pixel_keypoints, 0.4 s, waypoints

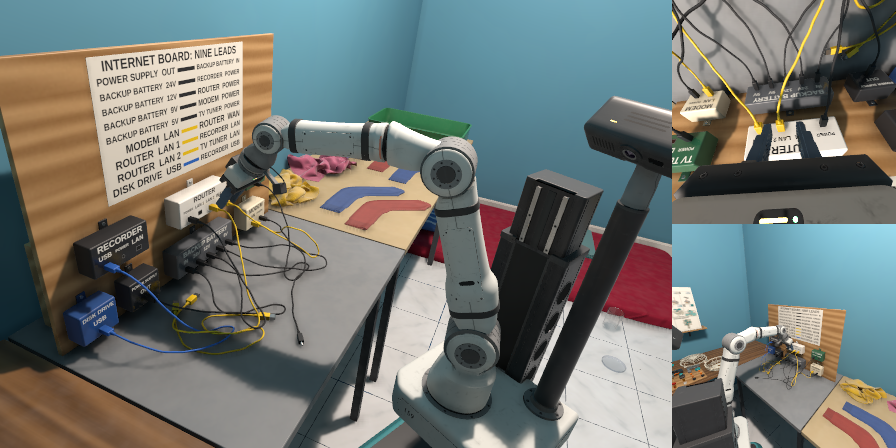R -262 -58 1081, -57 59 57, -44 37 -82, 34. Base. Camera 1457, 10 -88 -47

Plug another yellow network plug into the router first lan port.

R398438404396484424374492432
